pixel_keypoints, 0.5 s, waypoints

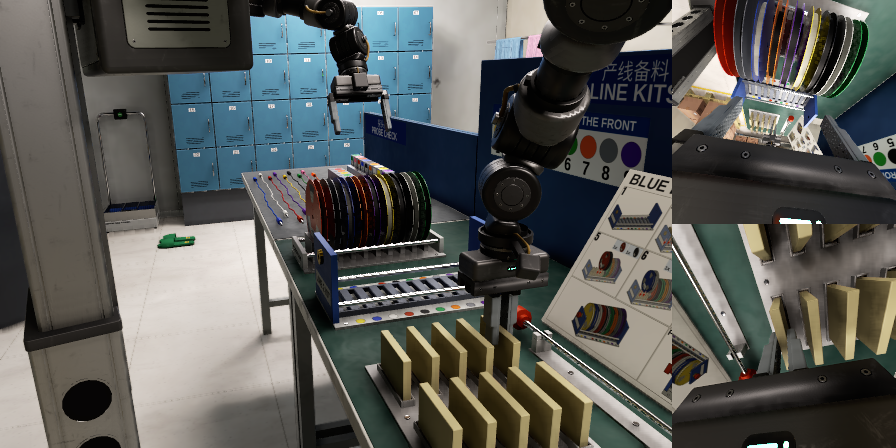R 229 154 732, 3 96 28, -97 10 -23, 11. L 62 -222 1191, 15 96 -22, 97 -10 23, 110. Base. Camera 413, -3 -96 -28

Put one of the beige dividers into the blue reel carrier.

R667501497667622495655625499 L518284500 B500500500
